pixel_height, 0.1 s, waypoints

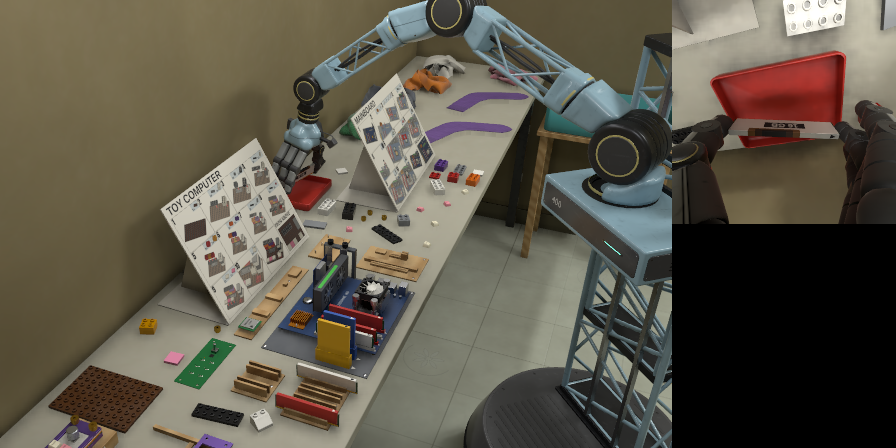R -91 952 1941, -13 99 9, -59 -1 -81, 128, tips 0 -77 176, 30 94 176, 0 75 178, -30 94 177. Camera 1015, 1 50 87, 100 -1 0

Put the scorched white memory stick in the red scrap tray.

R300173059500499499484t500508502i500500500m500487502
